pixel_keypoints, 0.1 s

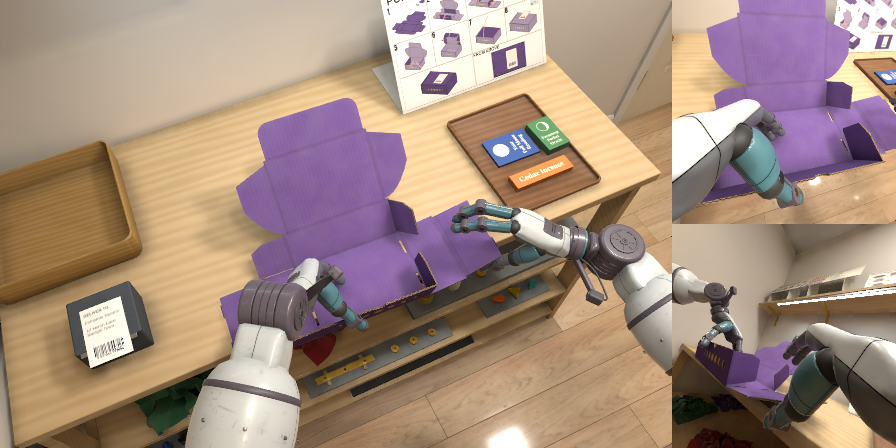R 265 39 1090, -81 22 54, -53 -66 -53, 99, tips 22 -3 153, 30 117 155, 5 117 155. L 19 143 1048, 62 44 64, 37 56 -74, 98, tips 21 1 153, 30 -116 155, 6 -119 155. Base. Camera 1808, -5 -54 -84

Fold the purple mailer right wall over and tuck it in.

R693471517645540498619462520t499499500i500501500m500501500 L467579516523652507497587516t500500500i500500500m494480499 B500500500
